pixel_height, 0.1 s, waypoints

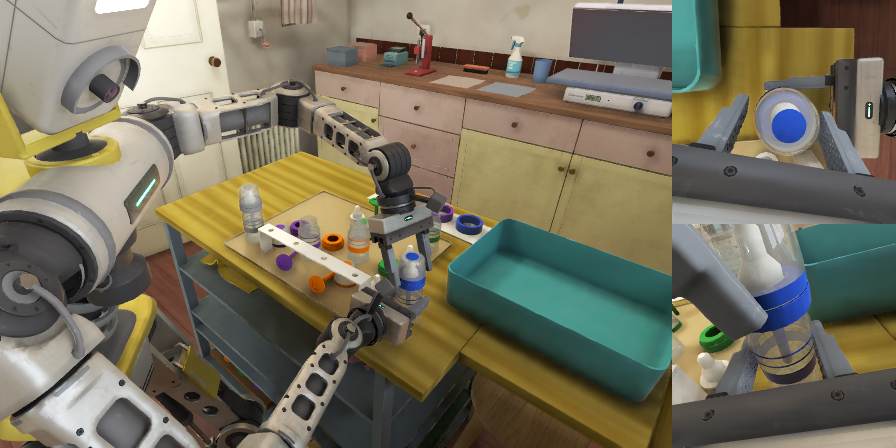R 135 550 615, 67 19 72, 73 0 -68, 50. L 130 486 611, 21 93 -31, -84 0 -55, 68. Base. Camera 603, -1 53 85, 100 2 0

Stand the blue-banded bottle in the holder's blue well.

R409295052501500499491 L410272113481478484500 B500500500
